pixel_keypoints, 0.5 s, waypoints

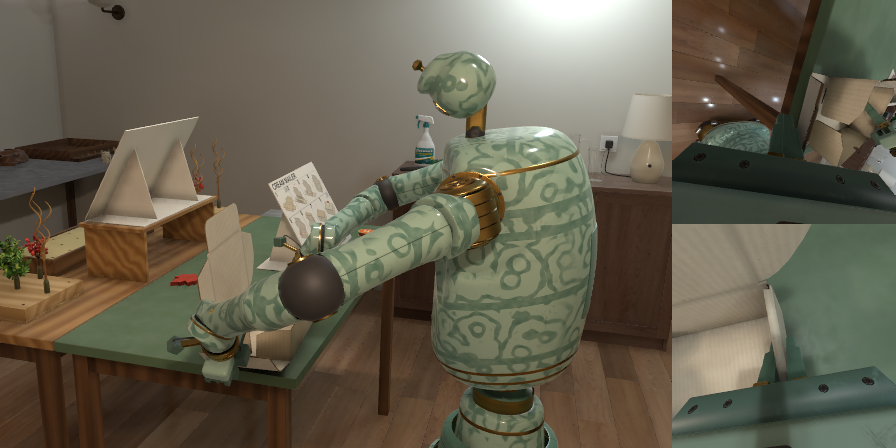R -146 197 1640, -55 77 31, 18 -26 95, 9. L -204 293 1314, 4 58 81, 20 -80 57, 0. Base. Camera 646, 2 -97 -25

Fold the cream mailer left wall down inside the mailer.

R466568500440625503442621498 L392635510403659517393696502 B500500500
